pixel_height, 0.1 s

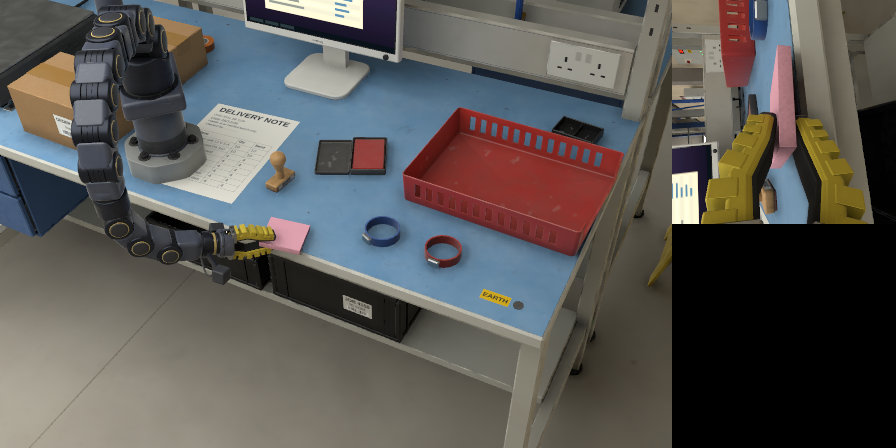R -179 978 1049, 92 24 30, -23 97 -7, 5. Camera 998, -3 67 74, 100 5 0

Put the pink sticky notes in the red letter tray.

R272224049499499501495
